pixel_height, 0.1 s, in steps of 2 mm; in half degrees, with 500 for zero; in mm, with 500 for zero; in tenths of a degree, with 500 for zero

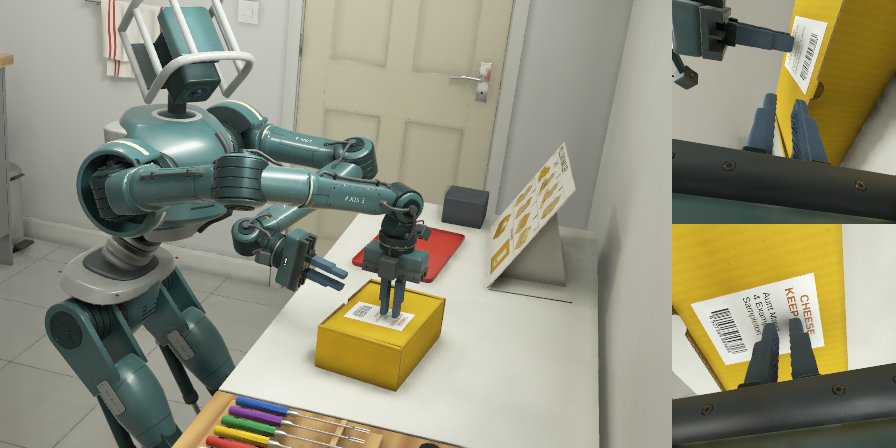R 165 704 1457, 2 100 -1, 90 -2 -43, 12. L 68 691 1543, 89 18 -41, -16 98 9, 16. Base. Camera 1609, 3 35 94, 100 -9 0

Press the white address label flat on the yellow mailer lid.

R381310448500500500500 L338276460500500500500 B500500500
